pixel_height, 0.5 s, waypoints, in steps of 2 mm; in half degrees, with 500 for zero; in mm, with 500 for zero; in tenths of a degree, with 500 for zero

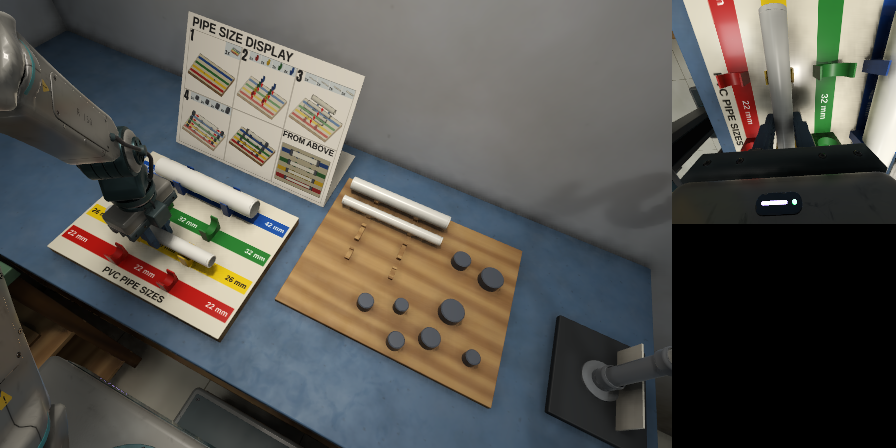R -284 623 363, 0 100 0, 43 0 90, 25. Base. Camera 1493, 8 83 55, 100 -9 0

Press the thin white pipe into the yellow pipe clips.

R162240425500500500475 B500500500
